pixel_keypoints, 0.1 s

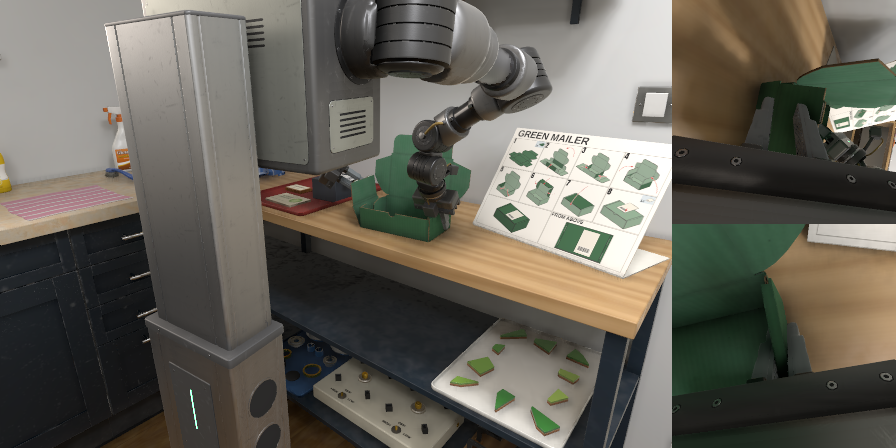R 294 -1 1209, 35 65 68, 79 18 -58, 9. L 77 -118 1344, 85 50 17, 49 -62 -62, 24. Base. Camera 429, -3 -94 -33

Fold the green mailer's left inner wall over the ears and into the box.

R595460501601502501608504505 L499414490538432482525456497
